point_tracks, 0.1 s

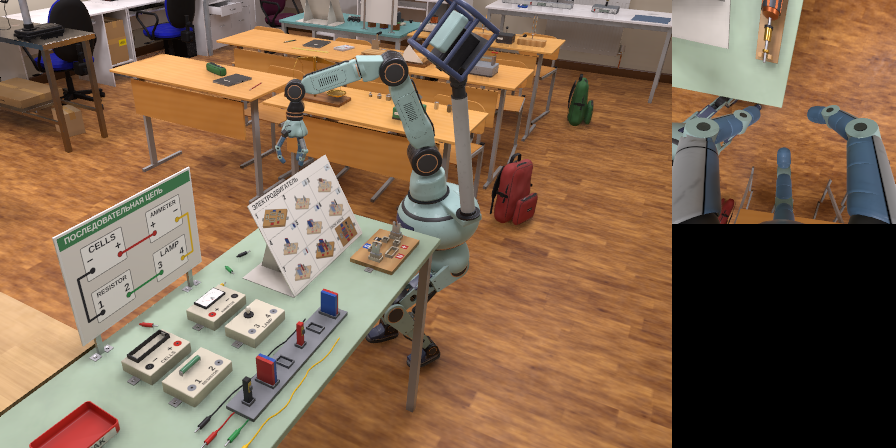R -154 -237 2153, -5 93 37, -66 -31 69, 61, tips 0 -39 147, 33 19 147, -33 19 146. Base. Camera 1054, 1 -86 -51
0: (293.7, 126.2, 2.109)
1: (299.9, 161.1, 2.125)
2: (286.4, 156.0, 2.181)
3: (0.000, -0.039, 0.147)
4: (0.033, 0.019, 0.147)
5: (-0.033, 0.019, 0.146)
base: (0.000, 0.000, 0.000)

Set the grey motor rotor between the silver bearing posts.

0: (293.9, 126.2, 2.108)
1: (300.0, 161.0, 2.125)
2: (286.6, 155.9, 2.181)
4: (0.034, 0.019, 0.147)
base: (0.037, -0.007, 0.017)
